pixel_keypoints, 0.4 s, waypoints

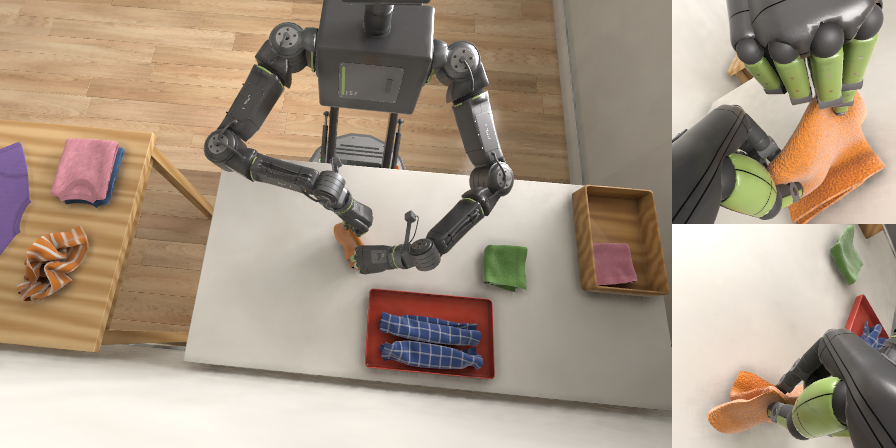R 45 8 1066, -21 48 85, 98 13 17, 0, tips 14 35 125, 16 55 126, 7 45 62, -10 43 56, -22 42 51. L 68 94 1079, -26 18 95, 97 2 26, 2, tips 15 -31 125, 16 -52 126, 6 -44 70, -10 -40 62, -21 -40 56. Base. Camera 1125, 0 -29 -96

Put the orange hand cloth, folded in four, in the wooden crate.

R526470499511502499518503499t503523492i505475489m500500500r500500500l501499500 L536539495524546494520546496t502478493i504521491m500500495r500499495l500499497 B500500500
